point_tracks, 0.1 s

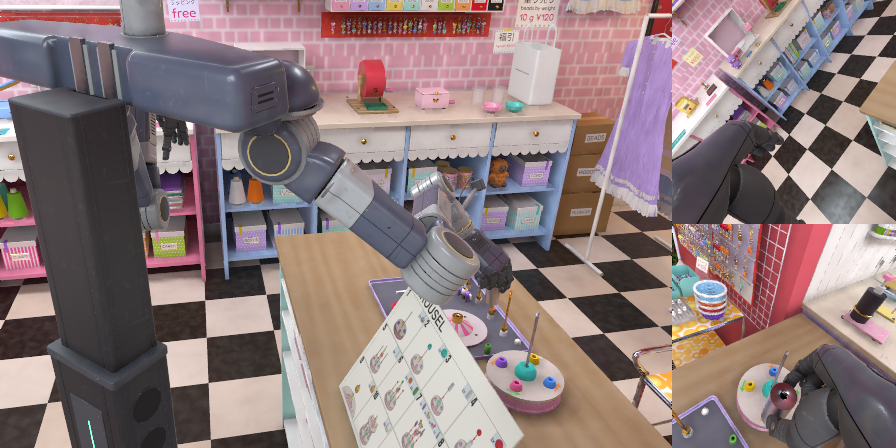R 326 124 1213, 25 74 63, 65 35 -67, 13, tips 16 28 124, 16 66 125, 7 45 62, -10 42 56, -22 42 51. L -408 -193 1491, -3 90 44, -15 43 -89, 96, tips 15 12 123, 21 -106 124, 4 -106 125, -13 -107 122, -28 -104 102. Base. Camera 858, 3 -90 -44
0: (488.0, 241.3, 1.138)
1: (486.3, 279.9, 1.224)
2: (499.4, 286.6, 1.202)
3: (0.016, 0.028, 0.124)
4: (0.016, 0.066, 0.125)
5: (0.007, 0.045, 0.062)
6: (-0.010, 0.042, 0.056)
7: (-0.022, 0.042, 0.051)
10: (169.8, 100.2, 1.438)
11: (165.0, 154.4, 1.439)
12: (183.1, 140.1, 1.542)
13: (0.015, 0.012, 0.123)
14: (0.021, -0.106, 0.124)
15: (0.004, -0.106, 0.125)
16: (-0.013, -0.107, 0.122)
17: (-0.028, -0.104, 0.102)
base: (0.000, 0.000, 0.000)

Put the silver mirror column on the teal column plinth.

0: (510.7, 238.6, 1.103)
1: (511.1, 280.2, 1.183)
2: (519.3, 284.6, 1.169)
3: (0.017, 0.045, 0.118)
4: (0.018, 0.048, 0.119)
6: (-0.011, 0.043, 0.055)
10: (169.7, 100.2, 1.438)
11: (164.9, 154.5, 1.439)
12: (183.1, 140.1, 1.542)
